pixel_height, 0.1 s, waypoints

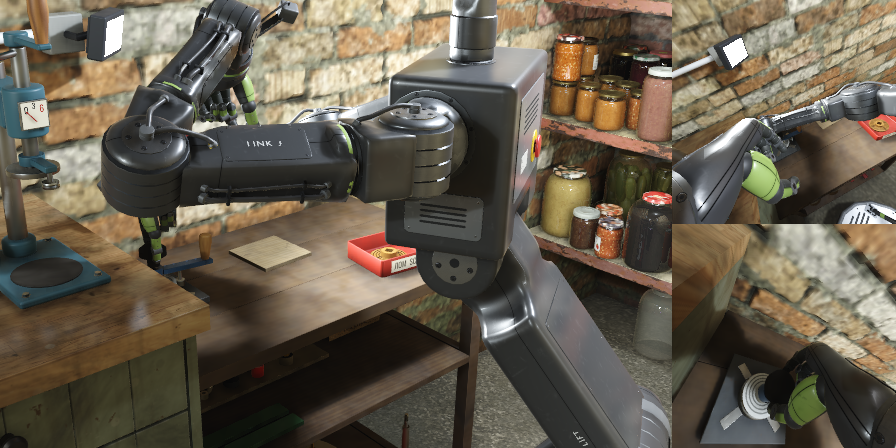R -345 640 1470, 0 100 0, -41 0 91, 30, tips 15 17 124, 15 77 126, 6 45 63, -10 42 56, -22 41 51. L -142 347 1269, 25 95 21, 61 1 -79, 25, tips 15 -19 124, 15 -75 125, 6 -44 74, -10 -40 66, -21 -39 60. Base. Camera 750, 0 37 93, 100 -1 0

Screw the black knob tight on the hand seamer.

R152249110500500500486t499503500i500497500m500499501r500500500l501499500 L242128403500500500501t500500500i500500500m499500500r500500500l500500500 B500500500
